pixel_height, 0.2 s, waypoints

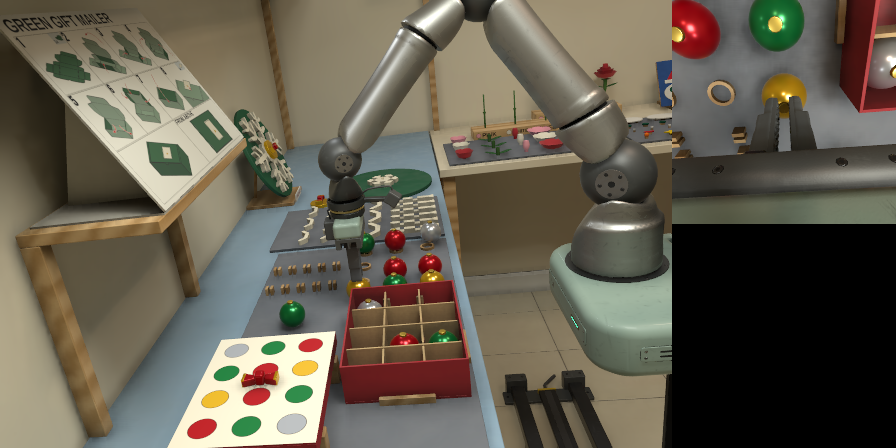R -30 479 1003, 0 100 0, -10 0 -100, 9. Base. Camera 551, -5 35 94, 99 14 0

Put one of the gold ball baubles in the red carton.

R355269077500500500497
